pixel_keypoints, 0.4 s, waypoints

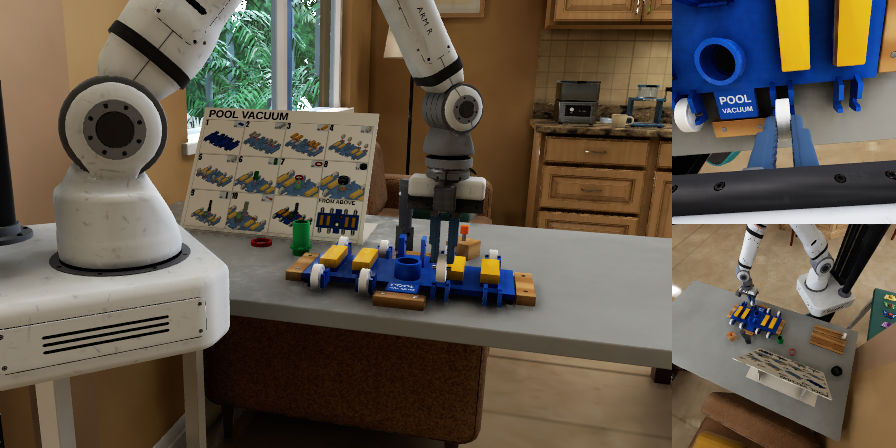R 165 47 926, -2 97 25, 97 8 -24, 13. Base. Camera 1169, 2 -97 -24

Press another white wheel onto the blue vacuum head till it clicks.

R610436502598548500612550503 B500500500
